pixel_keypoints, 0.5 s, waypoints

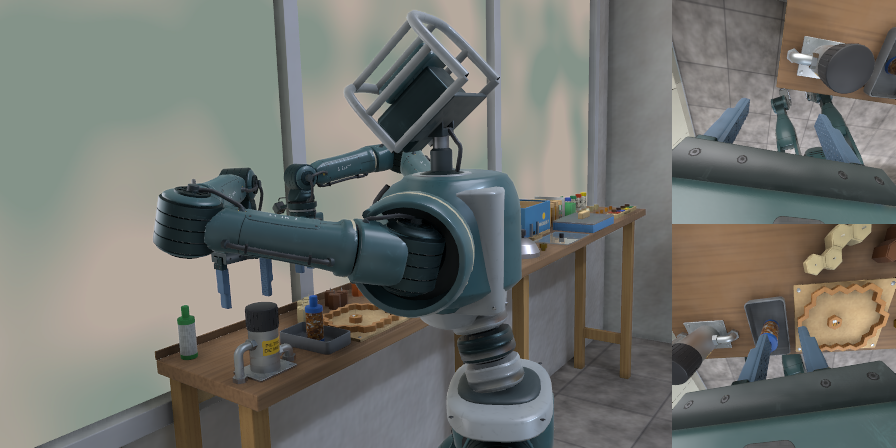R -71 98 1492, 5 99 15, 52 -16 84, 37. L -167 134 1189, 6 98 17, 70 -16 69, 85. Base. Camera 1379, -5 -99 -16

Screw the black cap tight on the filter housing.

done
